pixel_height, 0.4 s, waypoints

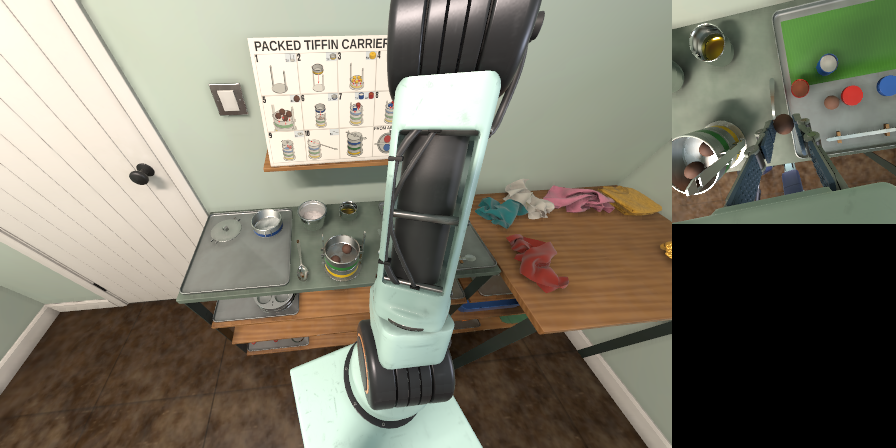R 202 565 487, -3 98 21, 98 -1 18, 32. Base. Head -20 48. Camera 689, 0 74 67, 100 0 0

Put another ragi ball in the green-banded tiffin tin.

R348218156499451501496
